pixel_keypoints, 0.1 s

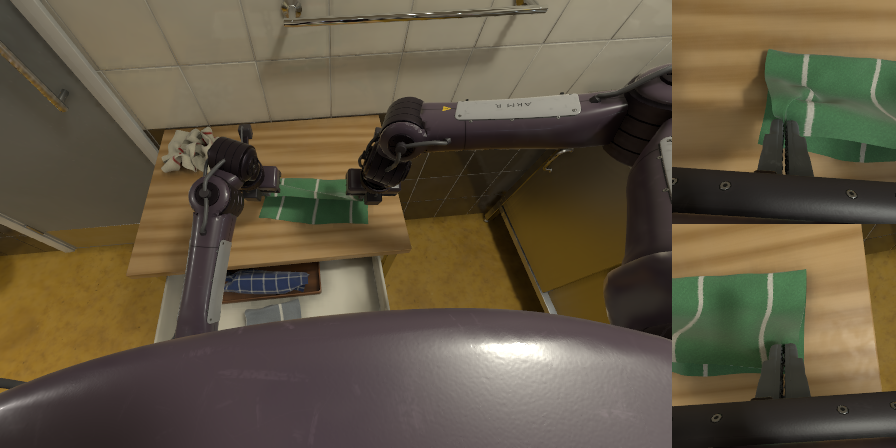R 69 -74 689, -9 15 98, 100 1 9, 2. L -178 -82 694, 1 14 99, 100 3 -1, 2. Base. Camera 783, 0 -47 -88

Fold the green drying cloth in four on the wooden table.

R538441504521462503532462503 L413436505434458504423457504
